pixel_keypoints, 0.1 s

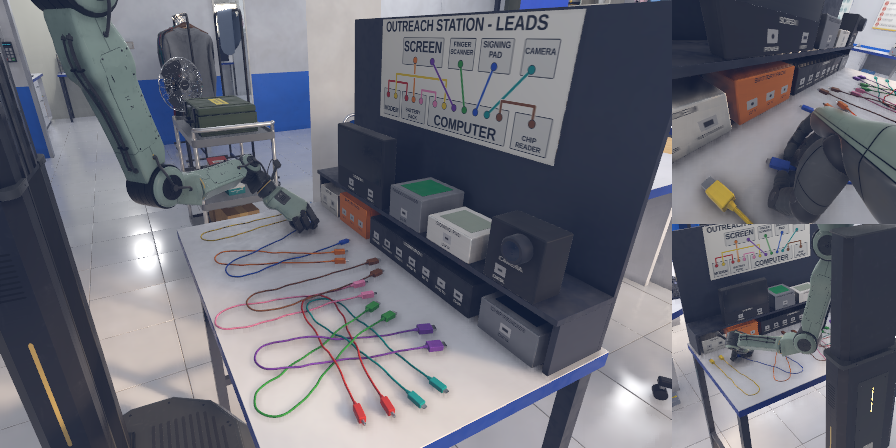R -95 8 1350, 31 67 67, 74 27 -61, 11, tips 22 34 128, 23 78 130, 8 52 85, -13 48 76. Camera 566, -1 -91 -42

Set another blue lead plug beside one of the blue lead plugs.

R455463500465499502474504498t500500500i500500500m500501504r500500503
